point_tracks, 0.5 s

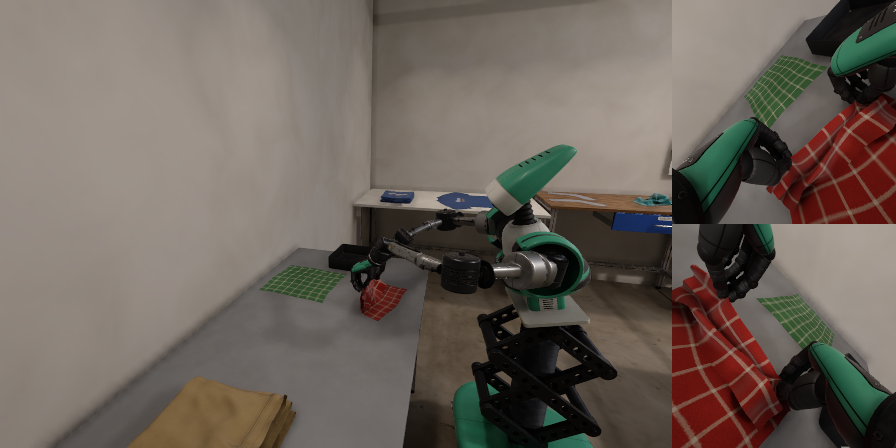R 168 238 1441, -7 96 28, -100 -8 2, 0, tips 14 46 122, 17 59 126, 4 51 124, -13 49 122, -28 51 109. L 108 245 1287, 2 96 27, 81 14 -56, 0, tips 15 -46 122, 19 -57 125, 4 -54 124, -12 -51 122, -27 -52 110. Base. Camera 681, -1 -96 -29
0: (376.6, 252.0, 1.407)
1: (375.9, 277.9, 1.441)
2: (371.3, 277.5, 1.441)
3: (0.014, 0.046, 0.122)
4: (0.017, 0.059, 0.126)
5: (0.004, 0.051, 0.124)
6: (-0.013, 0.049, 0.122)
7: (-0.028, 0.051, 0.109)
10: (362.7, 257.2, 1.254)
11: (365.0, 286.7, 1.281)
12: (360.5, 285.4, 1.292)
13: (0.015, -0.046, 0.122)
14: (0.019, -0.057, 0.125)
15: (0.004, -0.054, 0.124)
16: (-0.012, -0.051, 0.122)
17: (-0.027, -0.052, 0.110)
base: (0.000, 0.000, 0.000)

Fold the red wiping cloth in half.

0: (377.1, 246.8, 1.400)
1: (376.6, 273.1, 1.433)
2: (372.0, 272.7, 1.433)
3: (0.019, 0.071, 0.108)
4: (0.020, 0.037, 0.117)
5: (0.005, 0.045, 0.121)
6: (-0.013, 0.050, 0.122)
7: (-0.028, 0.052, 0.109)
10: (364.1, 255.9, 1.249)
11: (366.1, 285.6, 1.276)
12: (361.6, 284.3, 1.288)
13: (0.020, -0.070, 0.109)
14: (0.020, -0.040, 0.118)
15: (0.004, -0.048, 0.121)
